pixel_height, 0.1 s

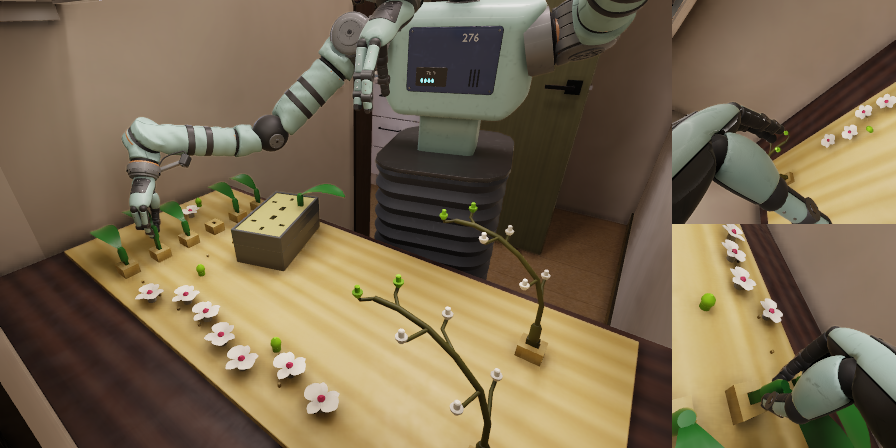R -405 397 692, 3 100 -3, -4 -3 -100, 2, tips 13 29 104, 13 50 105, 6 37 57. L 50 97 526, 0 100 0, 41 0 91, 81, tips 13 10 103, 18 -89 104, 3 -89 105. Base. Camera 474, -1 49 87, 100 3 0

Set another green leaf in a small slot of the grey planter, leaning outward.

R151224091500500500498t501510497i502489496m500500497 L374095377 B500500500
